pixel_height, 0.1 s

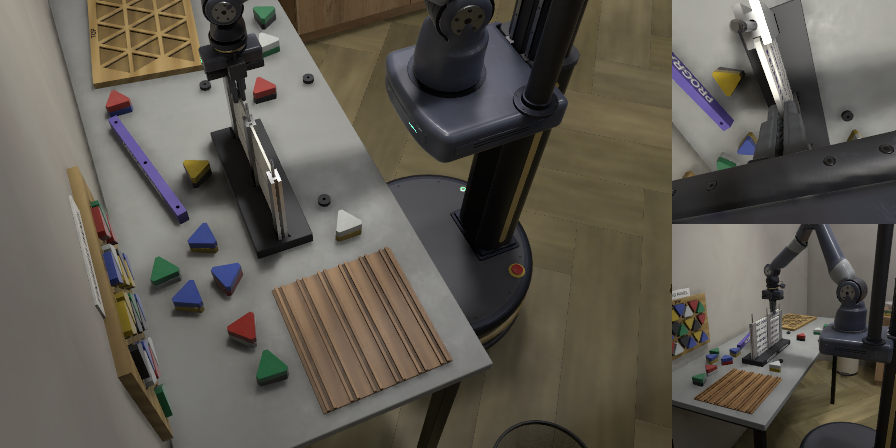R -203 952 984, 0 100 -1, 93 0 37, 4. Base. Camera 1167, -1 82 57, 100 1 0

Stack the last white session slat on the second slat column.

R238098205500500500496 B500500500
